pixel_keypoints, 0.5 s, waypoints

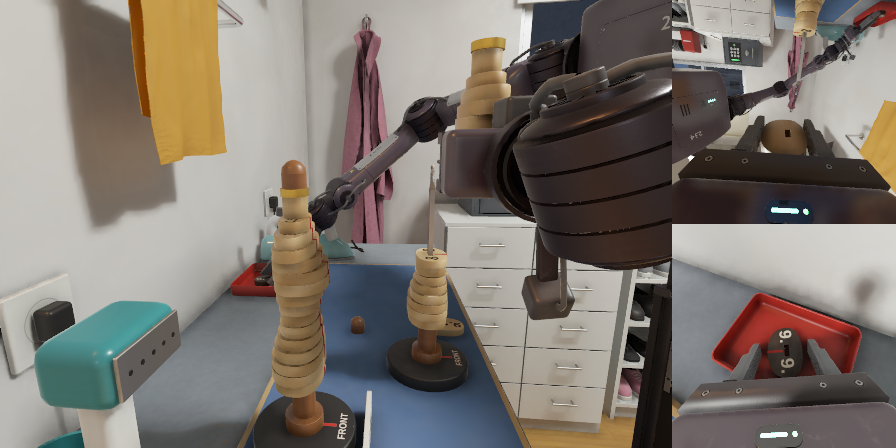R -169 133 952, -63 77 -12, -39 -18 90, 67. L 145 -66 368, 11 -21 97, -99 0 11, 55. Base. Camera 350, -2 -98 -21

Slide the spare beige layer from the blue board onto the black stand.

R464500489438563488429548488 L693409499611400498680398500 B500500500
